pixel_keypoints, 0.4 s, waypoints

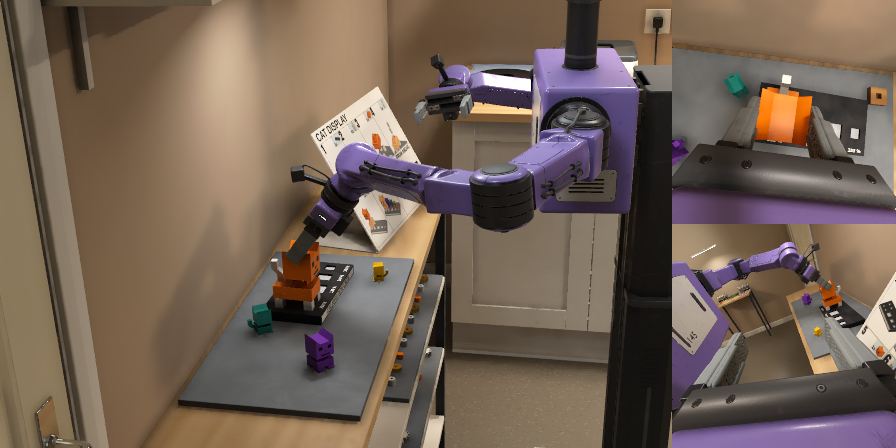R 235 -248 2198, -28 44 -85, -93 10 35, 94. L -67 46 1848, -54 70 47, 28 -37 88, 56. Base. Camera 893, -4 -92 -38

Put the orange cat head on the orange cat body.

R612308500 L497473502469530499458551504 B500500500
